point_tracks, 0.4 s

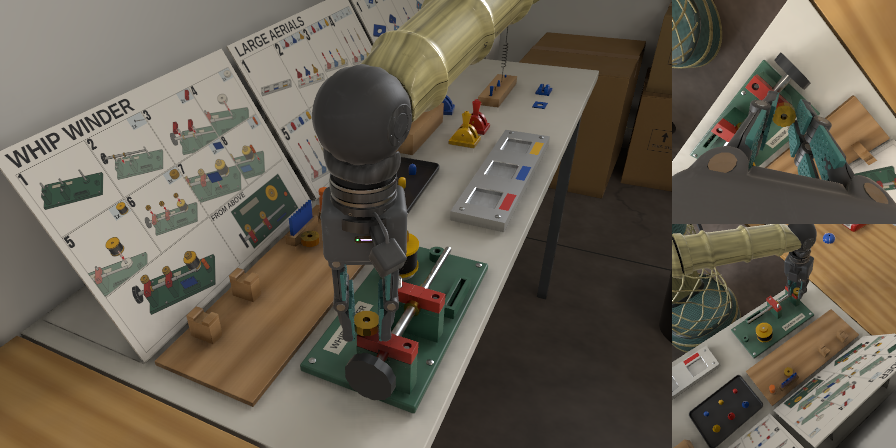R 33 98 637, 5 84 54, -100 2 5, 26. Camera 537, -5 -84 -55
0: (363.2, 220.2, 0.572)
1: (386.2, 312.0, 0.636)
2: (344.6, 312.5, 0.639)

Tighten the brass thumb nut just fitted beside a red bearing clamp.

0: (362.6, 220.1, 0.573)
1: (371.6, 316.8, 0.631)
2: (359.0, 307.9, 0.644)
